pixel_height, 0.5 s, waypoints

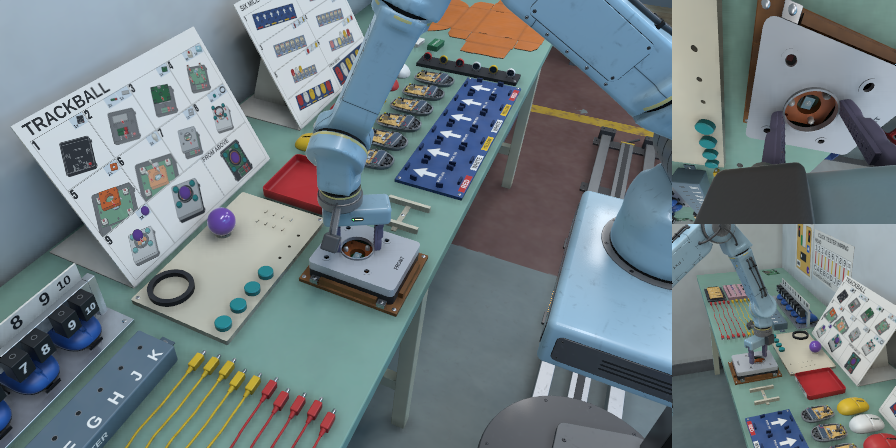R 8 626 688, 1 100 0, 100 -1 6, 55. Camera 680, 0 65 76, 100 0 0

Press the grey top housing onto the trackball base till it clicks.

R339243054500500500515
